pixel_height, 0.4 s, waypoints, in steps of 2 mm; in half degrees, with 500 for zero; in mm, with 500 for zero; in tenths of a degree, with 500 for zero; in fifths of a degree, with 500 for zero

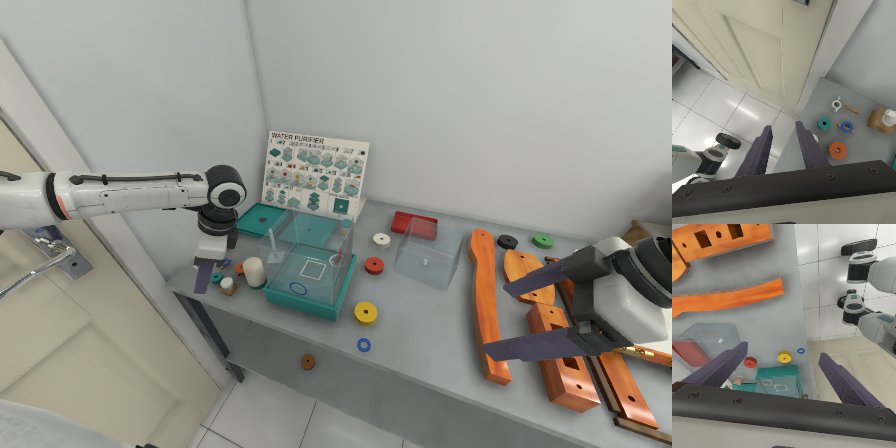R 273 357 213, -33 90 27, -63 0 -77, 128. L -309 446 361, -44 90 -7, -26 -5 96, 42. Base. Head 20 38. Camera 578, 0 62 79, 100 0 0

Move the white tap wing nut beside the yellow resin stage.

R505316110 L187258053494544507500 B500500500
